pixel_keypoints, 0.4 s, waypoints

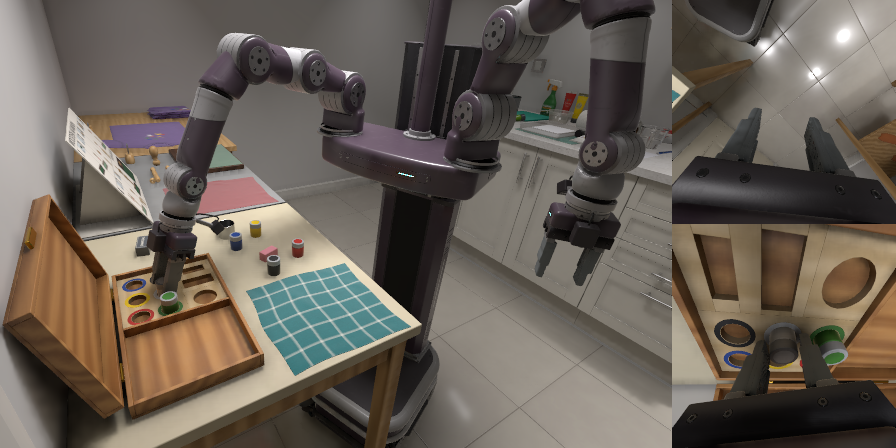R -363 124 770, -28 94 20, 75 35 -56, 38. L 406 87 661, -6 88 47, 94 21 -27, 54. Base. Camera 532, 6 -88 -47

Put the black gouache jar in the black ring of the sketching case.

R344487488326559490341576491 L746482500
